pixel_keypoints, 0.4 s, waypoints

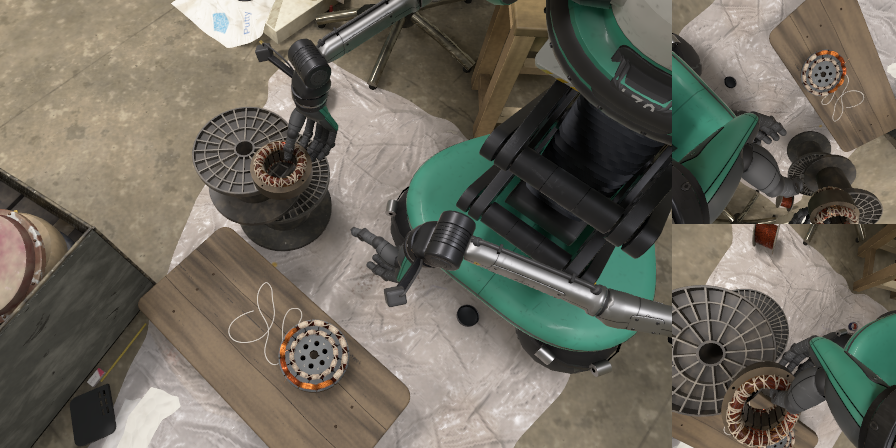R -80 -143 973, -38 80 47, 46 -28 84, 34, tips 17 25 124, 21 73 125, 3 73 125, -12 66 121, -28 69 109. L 54 44 847, -67 -29 68, -39 -65 -65, 72, tips 15 -3 124, 21 -90 126, 3 -90 126, -13 -91 122, -28 -92 108. Camera 1181, -2 -43 -90

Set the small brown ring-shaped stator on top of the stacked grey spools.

R470300507445384512455380498t500524493i499477493m500485494r500497499l500500500 L612612430541551446565603445t500500500i500500500m500500500r500500500l500500500
